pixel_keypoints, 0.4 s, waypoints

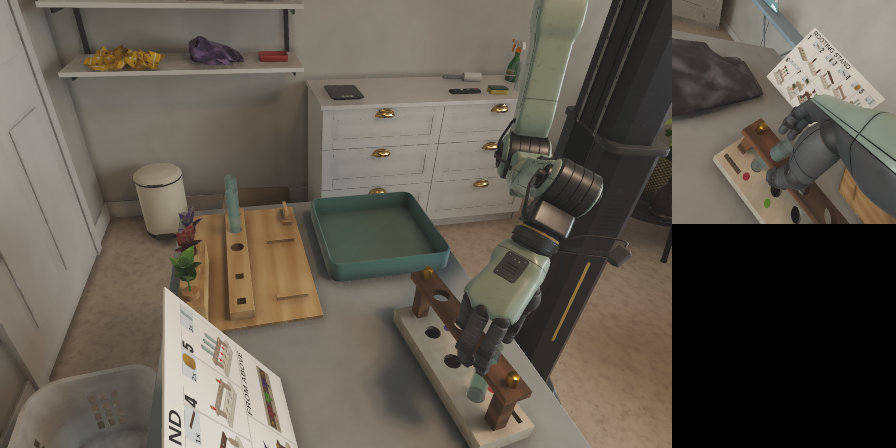R 241 190 656, -3 84 55, -77 33 -54, 64, tips 19 14 149, 31 98 150, 8 98 150, -13 48 80. Base. Camera 671, 3 -83 -56

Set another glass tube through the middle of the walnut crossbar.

R675573482669646482639684485t500500500i500500500m500500500r500500499 B500500500
